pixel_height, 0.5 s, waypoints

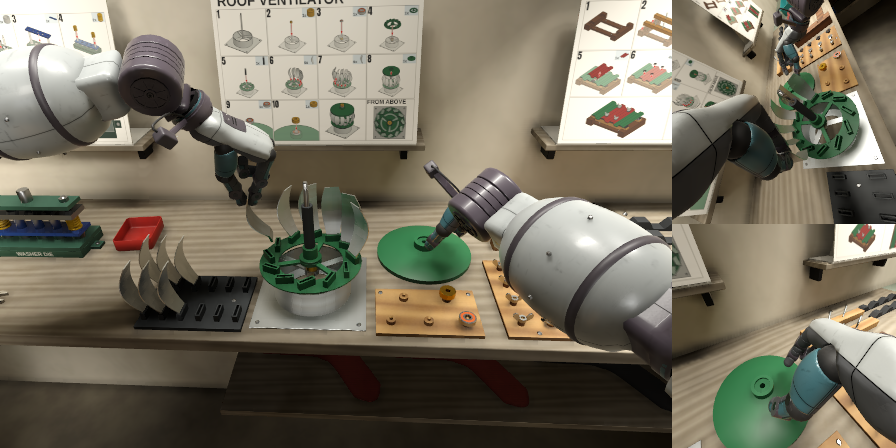R 206 506 724, -35 84 41, 75 0 66, 38, tips 21 18 153, 22 98 154, 8 54 93. L -167 378 674, -12 97 19, -93 -5 -35, 0, tips 22 -47 153, 26 -64 155, 9 -55 79. Base. Camera 574, -2 55 84, 100 3 0

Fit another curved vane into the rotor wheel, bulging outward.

R444233069500500500499t501501500i500499500m500501499 L253198188500500500501t501491497i501510497m500500500 B500500500
